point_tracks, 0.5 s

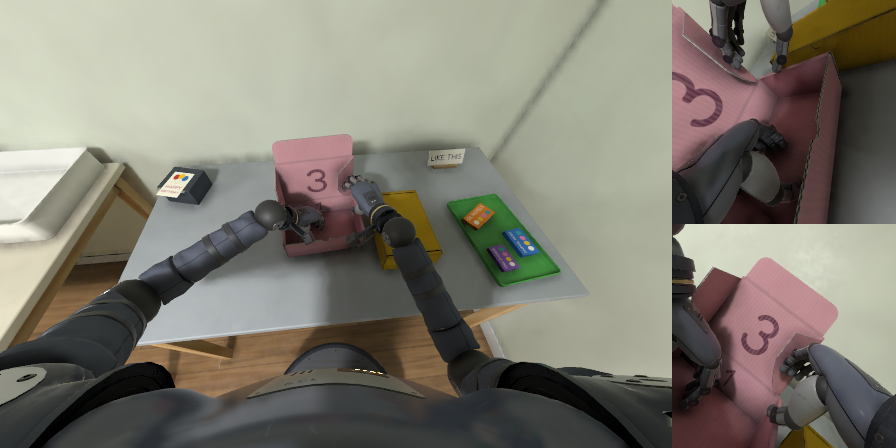R 43 -77 680, -27 -2 96, -33 -94 -11, 51, tips 15 13 124, 21 79 125, 4 81 125, -12 81 122, -27 83 110. L -77 31 730, 0 57 82, -62 64 -45, 54, tips 15 -12 124, 21 -80 125, 4 -81 125, -13 -81 122, -28 -83 110. Base. Head 0 55. Camera 1392, 0 -58 -82
0: (364.8, 193.5, 0.564)
1: (352.8, 208.8, 0.684)
2: (345.3, 186.4, 0.676)
3: (0.015, 0.013, 0.124)
4: (0.021, 0.079, 0.125)
5: (0.004, 0.081, 0.125)
6: (-0.012, 0.081, 0.122)
7: (-0.027, 0.083, 0.110)
10: (307.5, 209.7, 0.632)
11: (303.6, 240.2, 0.714)
12: (318.7, 225.2, 0.746)
13: (0.015, -0.012, 0.124)
14: (0.021, -0.080, 0.125)
15: (0.004, -0.081, 0.125)
16: (-0.013, -0.081, 0.122)
17: (-0.028, -0.083, 0.110)
base: (0.000, 0.000, 0.000)
head: (0.000, 0.960)

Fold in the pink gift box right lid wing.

0: (351.2, 193.7, 0.585)
1: (342.5, 203.9, 0.708)
2: (337.8, 181.0, 0.693)
3: (0.015, 0.014, 0.125)
4: (0.022, 0.081, 0.126)
6: (-0.013, 0.081, 0.122)
10: (307.3, 212.5, 0.641)
11: (305.0, 240.8, 0.726)
12: (316.8, 228.9, 0.753)
13: (0.016, -0.018, 0.124)
14: (0.021, -0.081, 0.126)
15: (0.004, -0.079, 0.125)
17: (-0.027, -0.083, 0.110)
